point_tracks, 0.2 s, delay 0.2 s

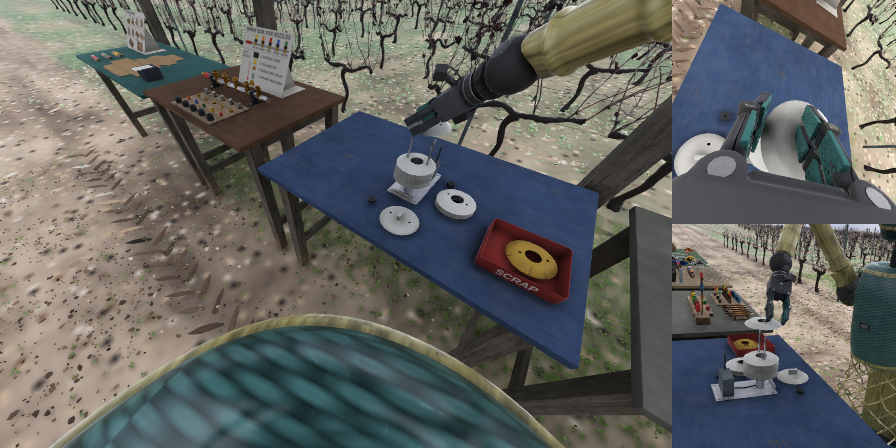R 227 -282 605, -36 -3 93, 71 -65 25, 42. Base. Camera 557, 0 -65 -76
0: (457.8, 96.8, 0.493)
1: (411.8, 125.0, 0.597)
2: (426.1, 112.6, 0.613)
base: (0.000, 0.000, 0.000)

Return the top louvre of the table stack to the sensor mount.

0: (454.4, 106.3, 0.508)
1: (410.8, 131.6, 0.613)
2: (423.4, 120.4, 0.627)
